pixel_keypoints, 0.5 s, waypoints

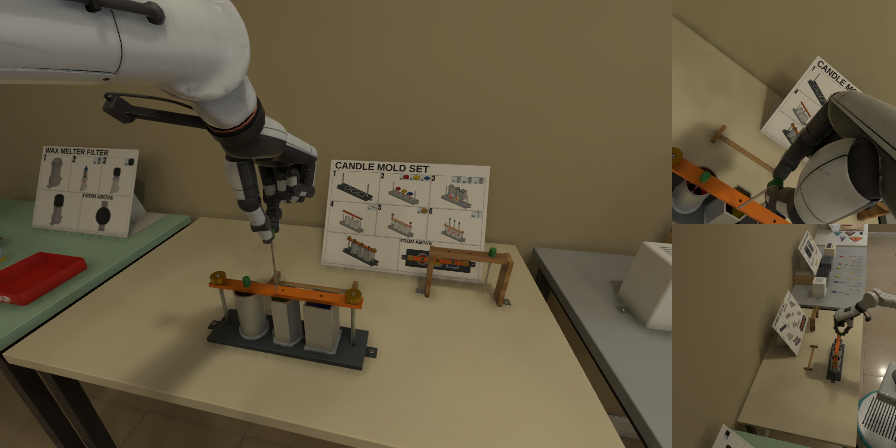R -107 4 511, 4 87 49, 22 -49 84, 0, tips 21 50 176, 23 79 177, 10 64 89, -14 61 79, -31 59 72. Base. Camera 495, -2 -90 -44

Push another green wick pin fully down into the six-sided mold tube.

R433397530440505526445496525t504525491i505476490m500500500r500500500l501500500 B500500500
